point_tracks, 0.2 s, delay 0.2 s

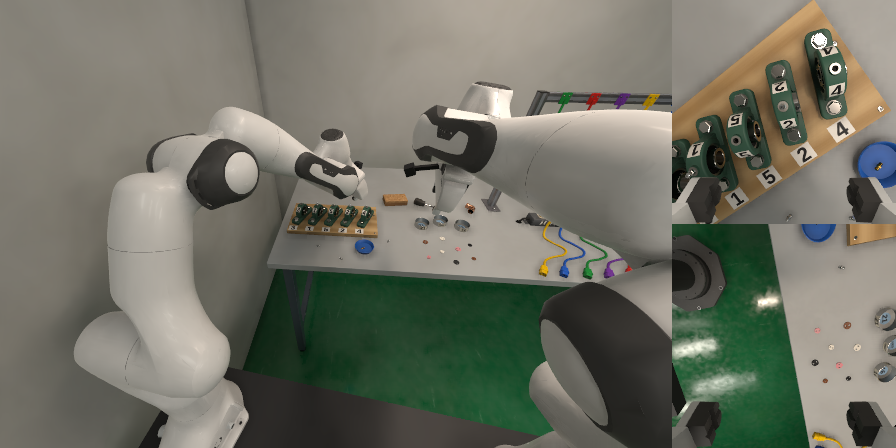R 270 -68 692, -10 69 71, 26 -67 69, 80. L 37 -123 1003, 17 51 84, 76 48 -45, 80. Camera 725, 0 -77 -64
0: (455.0, 158.6, 0.606)
1: (435.8, 209.4, 0.658)
2: (435.5, 186.8, 0.727)
10: (339.6, 170.3, 0.902)
11: (354.5, 197.0, 0.981)
12: (334.7, 186.0, 1.026)

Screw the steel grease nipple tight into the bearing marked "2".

0: (455.0, 158.6, 0.606)
1: (435.8, 209.4, 0.658)
2: (435.5, 186.7, 0.727)
10: (332.1, 173.1, 0.856)
11: (351.7, 195.1, 0.945)
12: (331.1, 183.2, 0.986)
